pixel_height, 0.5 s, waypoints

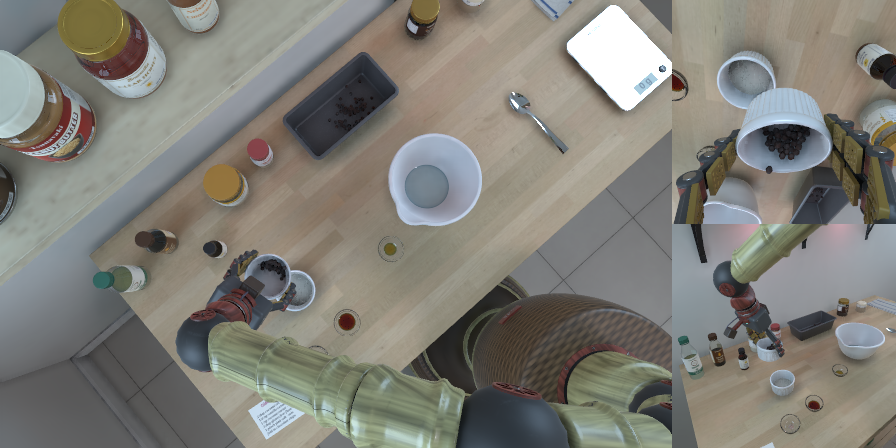R -126 952 -19, 20 93 31, -83 -1 56, 87. Camera 1113, 1 100 9, 100 -1 0

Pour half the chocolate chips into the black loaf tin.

R226317138515480490491
